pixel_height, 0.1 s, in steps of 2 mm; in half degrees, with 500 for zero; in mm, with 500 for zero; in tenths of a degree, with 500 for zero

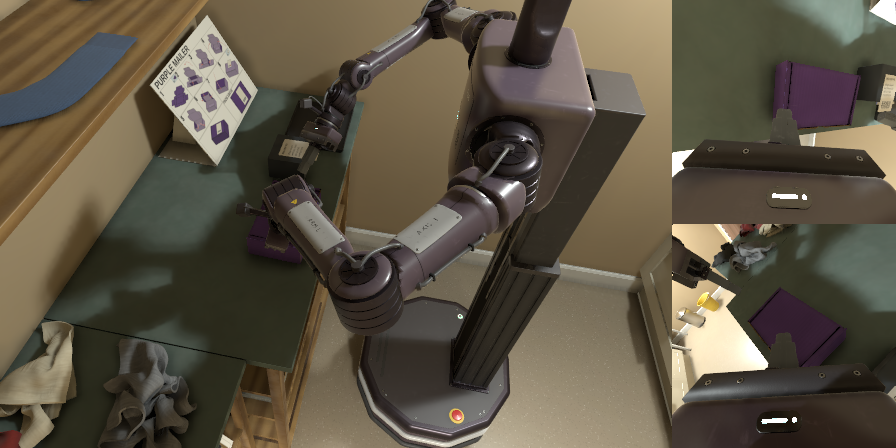R -53 869 961, -45 58 -68, -61 36 71, 0. L -105 885 741, -18 89 42, 21 -38 90, 0. Base. Camera 1823, 3 75 66, 100 -4 0

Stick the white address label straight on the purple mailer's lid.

R312158483477534490501 L277235469500500500501
